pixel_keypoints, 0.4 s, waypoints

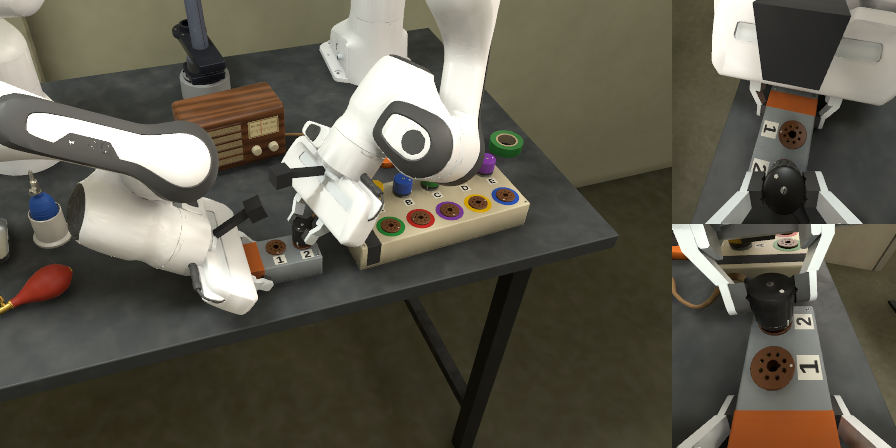R -118 62 1006, 75 28 60, 30 66 -69, 60. L -48 4 993, -53 79 30, -51 -59 63, 30. Camera 758, 3 -73 -69

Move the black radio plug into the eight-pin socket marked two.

R352529502417537498427585505 L509416511464508501470519520
